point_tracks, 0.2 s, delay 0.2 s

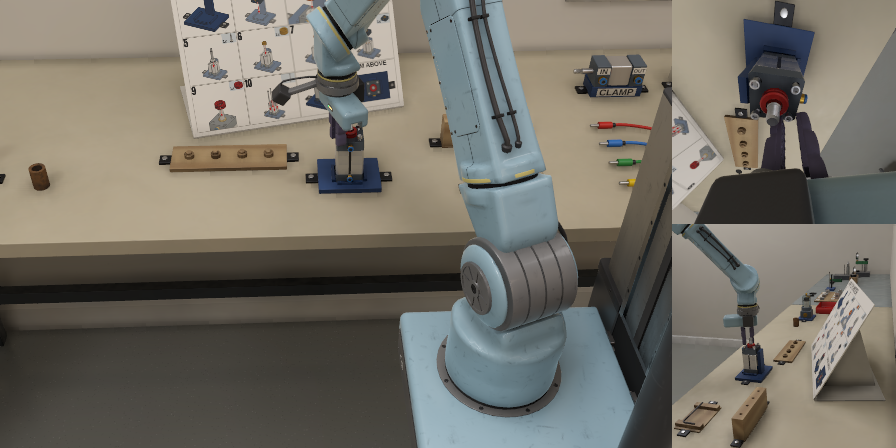R 1 -154 1384, -1 76 65, 40 60 -69, 13. Camera 901, 1 -75 -66
0: (336.1, 68.8, 1.306)
1: (331.5, 126.3, 1.396)
2: (339.4, 136.6, 1.373)

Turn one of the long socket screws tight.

0: (337.2, 70.4, 1.302)
1: (327.1, 131.8, 1.383)
2: (346.1, 134.5, 1.378)
